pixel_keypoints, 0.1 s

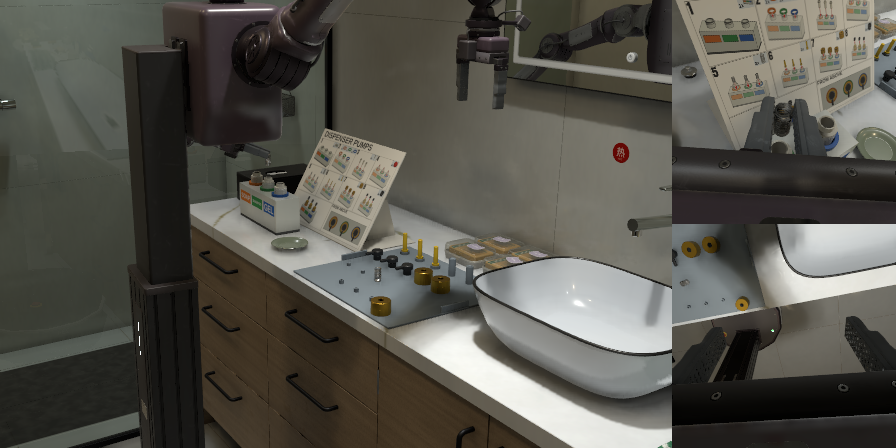R 283 -247 1658, 0 96 29, 44 26 -86, 110. L -210 -210 2504, 94 35 3, -8 29 -95, 17. Base. Camera 746, 0 -96 -29

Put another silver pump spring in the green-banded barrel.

R645219500 L391379501428401503430399500 B500500500
